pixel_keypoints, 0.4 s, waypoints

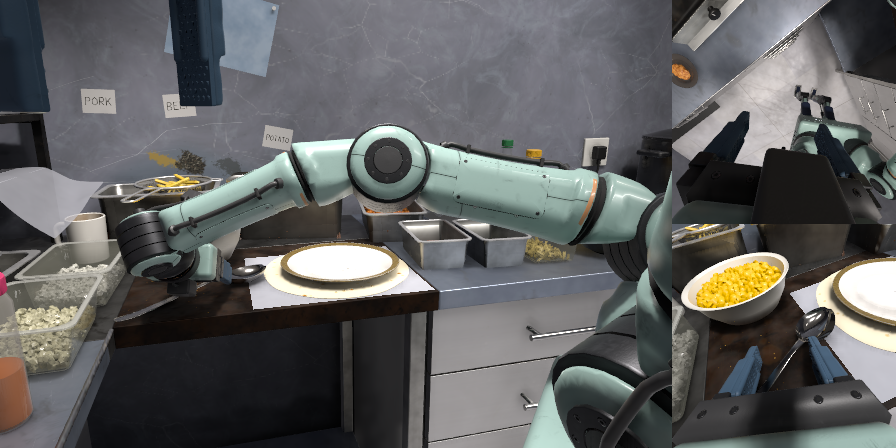R -218 83 809, 4 27 96, 100 -1 -4, 66. L -111 -73 257, 1 97 25, 53 -22 82, 94. Camera 1214, -2 -97 -25

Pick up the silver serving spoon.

R348569488346589490398588490 L256063500370293500173290499
